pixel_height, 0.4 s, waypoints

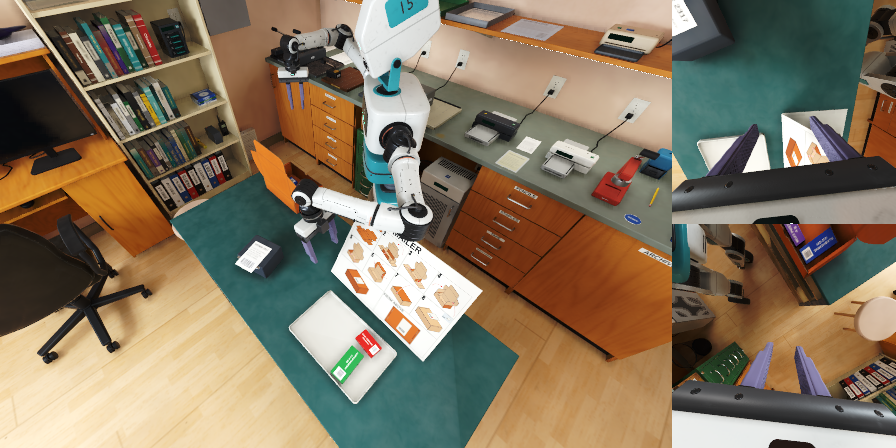R -196 659 1290, 0 100 0, -100 0 -1, 40. L -55 793 552, 15 99 -5, 67 -6 74, 93. Base. Camera 920, -1 77 64, 100 2 0

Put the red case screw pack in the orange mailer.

R297105261500500500500 L335279112499438497499
